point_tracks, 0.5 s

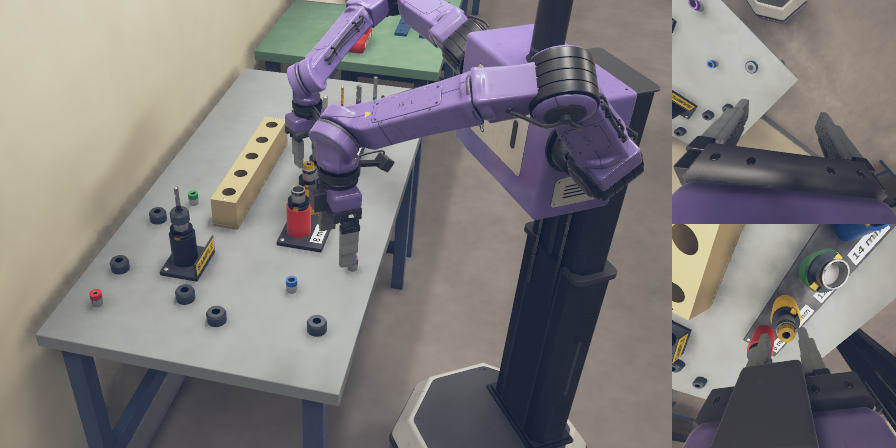R -67 -156 1825, -1 80 59, 83 -32 45, 40. L 2 28 1310, -1 80 60, 33 57 -75, 94. Base. Camera 1125, 1 -80 -60
0: (306.4, 112.5, 1.754)
1: (296.1, 161.0, 1.812)
2: (317.5, 153.9, 1.839)
10: (337.4, 180.9, 1.238)
11: (347.8, 259.8, 1.266)
12: (325.5, 220.9, 1.353)
base: (0.000, 0.000, 0.000)

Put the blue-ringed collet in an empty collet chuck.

0: (299.2, 136.1, 1.653)
1: (297.2, 190.3, 1.700)
2: (302.9, 175.1, 1.749)
10: (337.5, 181.2, 1.238)
11: (347.9, 260.1, 1.266)
12: (325.6, 221.1, 1.352)
